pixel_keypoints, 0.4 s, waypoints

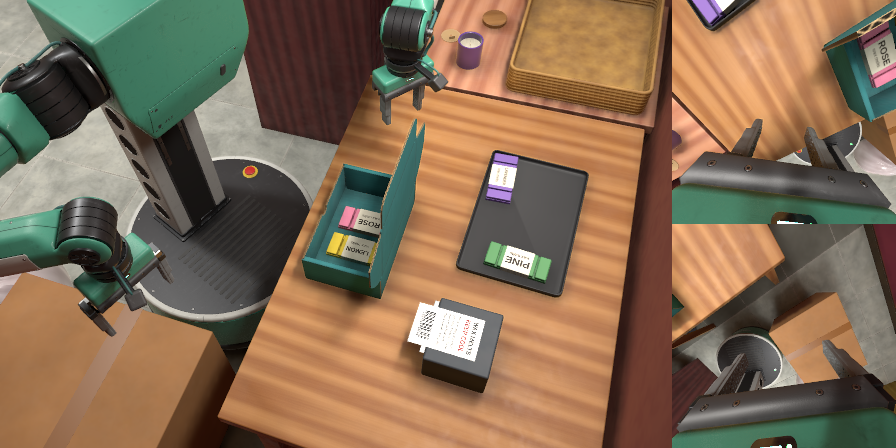R -315 124 1042, 7 55 83, -66 65 -37, 110. L 133 -230 1322, 6 55 84, -87 44 -22, 62. Base. Camera 1103, -7 -55 -83

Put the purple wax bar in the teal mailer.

R276558500 L646275488618344496658337482 B500500500
